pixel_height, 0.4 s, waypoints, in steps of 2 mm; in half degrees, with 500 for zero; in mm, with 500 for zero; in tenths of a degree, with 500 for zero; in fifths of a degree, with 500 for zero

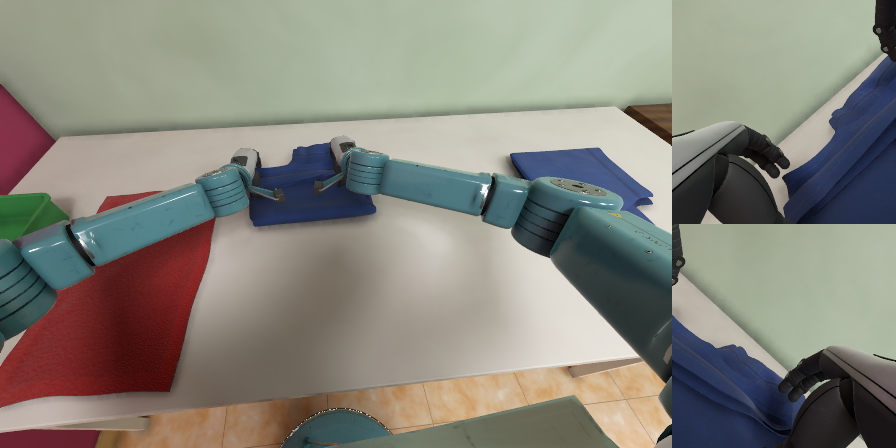R 4 443 526, -10 91 40, -14 -41 90, 65, tips 15 7 124, 21 87 125, 4 87 125. L -194 449 492, -4 91 41, 15 41 -90, 66, tips 15 -6 124, 21 -87 125, 4 -87 125. Base. Head -10 52. Camera 1288, 0 79 62, 100 0 0

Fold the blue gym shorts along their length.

R332151418501500500501t500500500i500501500m500500500 L256155418503500500499t500500500i500500500m500499500 B500500500
